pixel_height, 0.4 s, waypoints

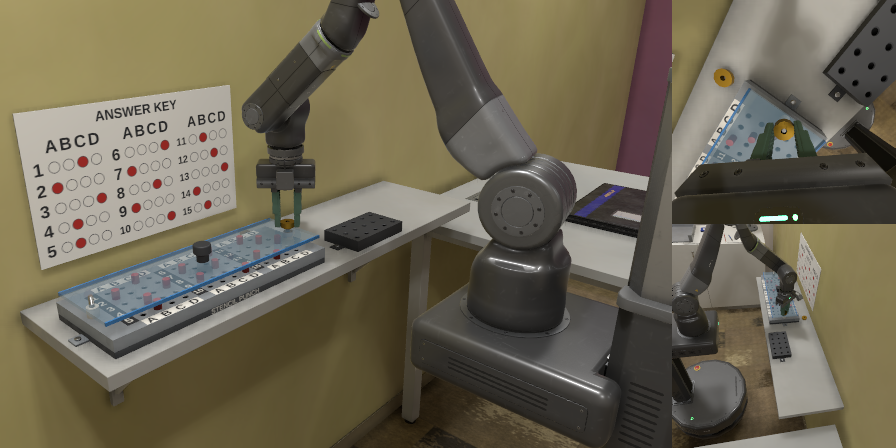R -93 426 1126, 0 100 0, 100 0 1, 27. Base. Camera 498, 0 36 93, 100 -1 0

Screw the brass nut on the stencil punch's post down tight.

R287220071500603501489 B500500500
